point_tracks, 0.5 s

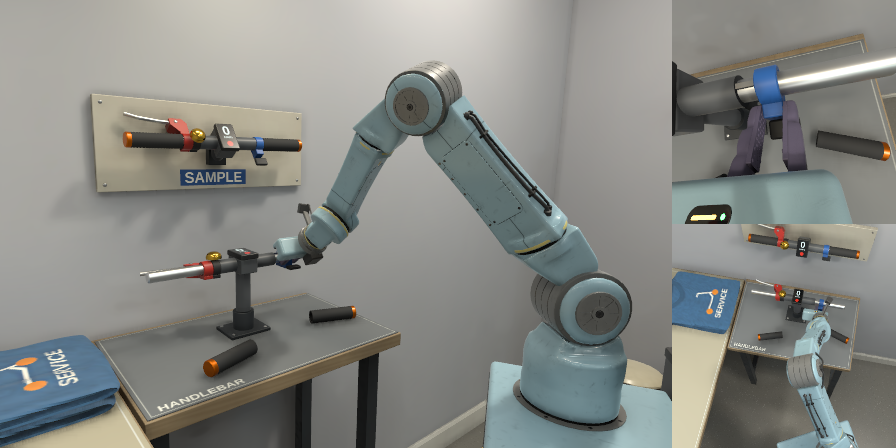R -104 83 1051, -53 48 70, 77 -8 63, 18. Base. Camera 410, 2 -99 -16
0: (316.6, 234.9, 0.967)
1: (284.9, 258.8, 1.039)
2: (298.2, 256.7, 1.063)
base: (0.000, 0.000, 0.000)

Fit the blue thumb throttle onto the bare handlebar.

0: (309.7, 235.8, 0.955)
1: (281.4, 259.4, 1.033)
2: (288.6, 258.2, 1.046)
